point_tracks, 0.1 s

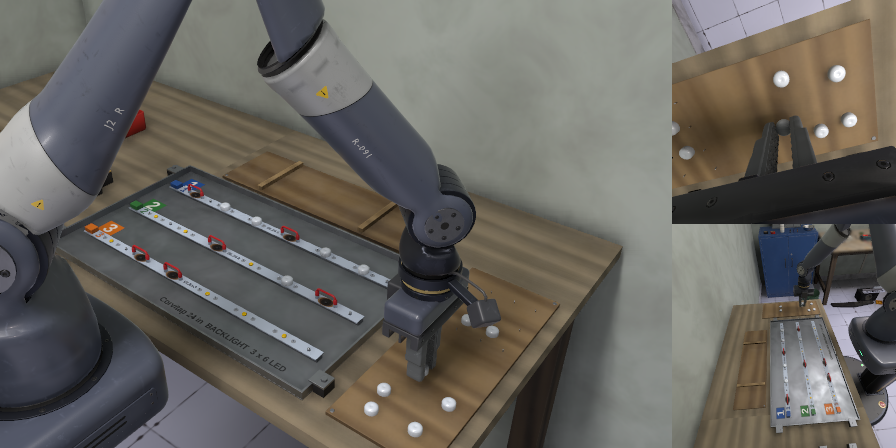R 103 168 854, 0 84 55, -61 44 -66, 16. Base. Camera 640, 1 -84 -55
0: (427.5, 283.8, 0.788)
1: (428.6, 354.1, 0.865)
2: (412.8, 371.0, 0.842)
base: (0.000, 0.000, 0.000)

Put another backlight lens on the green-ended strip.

0: (400.3, 259.0, 0.806)
1: (400.1, 333.4, 0.879)
2: (391.1, 342.3, 0.865)
